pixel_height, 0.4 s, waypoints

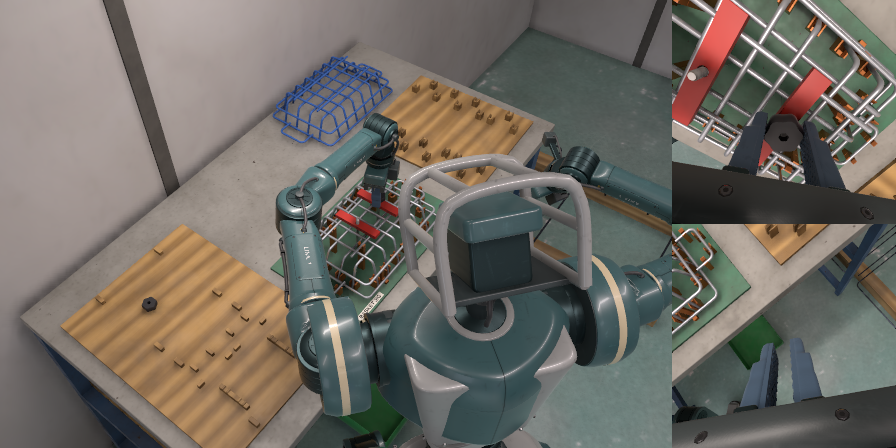R 402 1105 1006, -22 87 45, 90 0 43, 14. L 68 1166 1063, 0 100 0, 25 0 97, 32. Base. Camera 1290, -2 77 64, 100 3 0

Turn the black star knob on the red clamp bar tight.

R528193184 L377195124500603500469
